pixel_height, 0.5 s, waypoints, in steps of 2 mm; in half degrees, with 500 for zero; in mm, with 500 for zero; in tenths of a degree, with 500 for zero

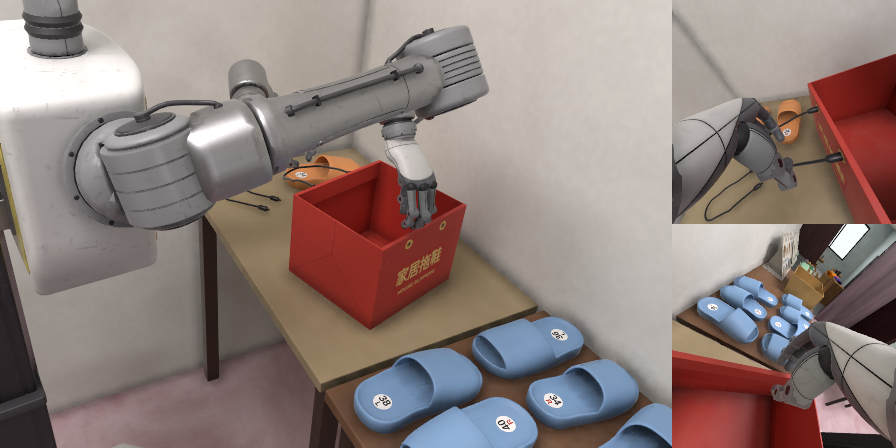R 202 606 981, 0 100 1, 40 1 -92, 32, tips 15 27 134, 25 75 135, 7 75 135, -11 74 131. L -17 632 1204, 21 97 -15, -57 0 -82, 16, tips 16 -28 122, 18 -74 123, 7 -47 79, -11 -43 70. Base. Camera 1619, 5 55 84, 100 -9 0

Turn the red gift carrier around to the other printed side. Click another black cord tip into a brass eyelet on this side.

R366211507499585502501t500499500i500501500m499500500r500501500 L283153472503481505501t500501500i500499500m500500500r500500501 B500500500
